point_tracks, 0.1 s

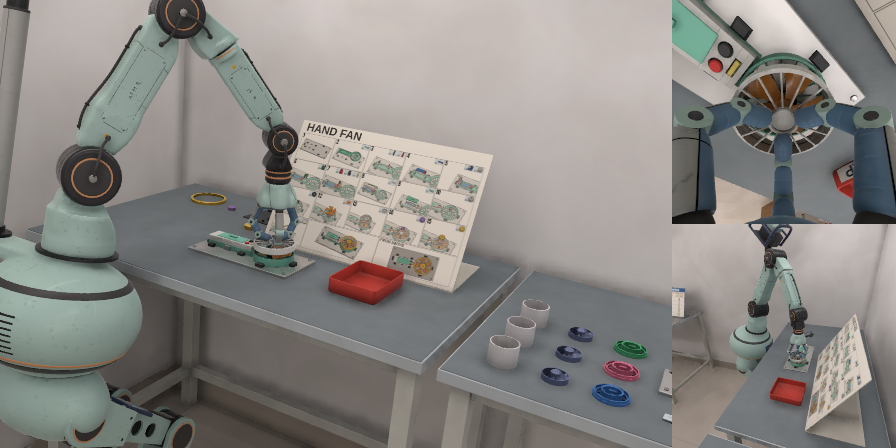R -145 43 1761, -7 95 31, 96 15 -25, 23, tips 0 -21 132, 17 10 132, -17 9 132. Base. Camera 646, 9 -95 -30
0: (276.3, 192.6, 1.725)
1: (265.5, 239.8, 1.767)
2: (282.6, 242.7, 1.756)
3: (0.000, -0.021, 0.132)
4: (0.017, 0.010, 0.132)
5: (-0.017, 0.009, 0.132)
base: (0.000, 0.000, 0.000)

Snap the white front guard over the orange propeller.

0: (275.8, 192.9, 1.727)
1: (268.2, 240.3, 1.768)
2: (279.4, 242.2, 1.761)
3: (0.000, -0.019, 0.131)
4: (0.015, 0.008, 0.131)
5: (-0.014, 0.008, 0.130)
